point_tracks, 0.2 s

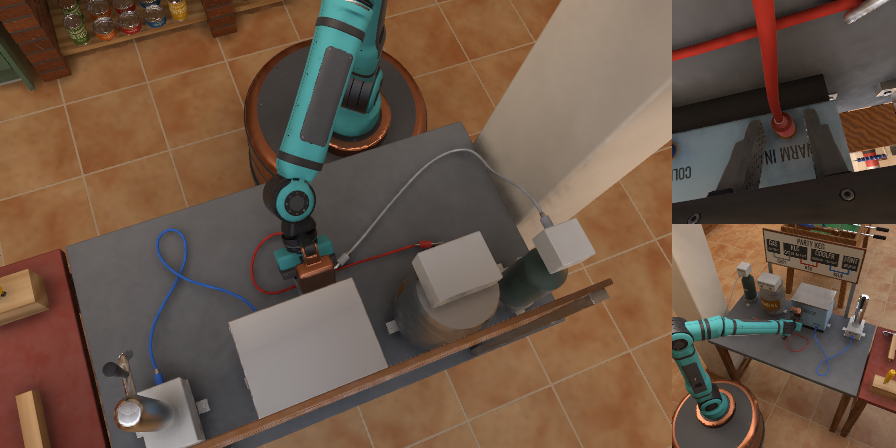R -39 151 1125, 22 90 38, 93 -31 19, 34. Camera 1161, 7 -35 -93
0: (301.4, 245.2, 1.080)
1: (303.2, 301.6, 1.120)
2: (328.1, 292.8, 1.130)

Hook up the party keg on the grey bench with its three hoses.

0: (298.8, 237.7, 1.073)
1: (300.8, 294.7, 1.114)
2: (325.9, 285.9, 1.124)
